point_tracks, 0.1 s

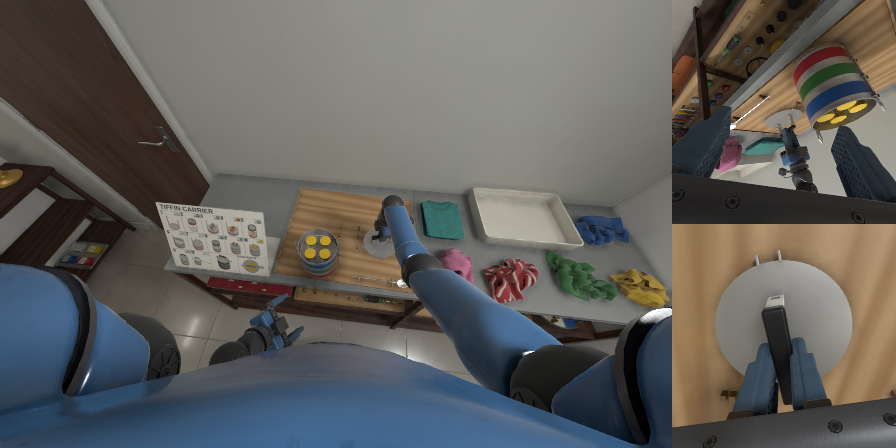R 204 56 997, 0 55 83, 13 83 -55, 17. L -134 264 663, 36 -7 93, -47 -88 12, 94. Base. Camera 940, 0 -55 -84
0: (386.4, 220.5, 0.897)
1: (380.3, 232.2, 1.007)
2: (382.3, 239.4, 0.987)
10: (262.4, 334.6, 0.552)
11: (280.8, 295.2, 0.670)
12: (298.1, 331.0, 0.657)
base: (0.000, 0.000, 0.000)

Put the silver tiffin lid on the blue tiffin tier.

0: (387.7, 215.8, 0.869)
1: (381.7, 229.8, 0.975)
2: (382.8, 233.8, 0.964)
10: (262.4, 334.7, 0.551)
11: (280.8, 295.3, 0.670)
12: (298.1, 331.2, 0.657)
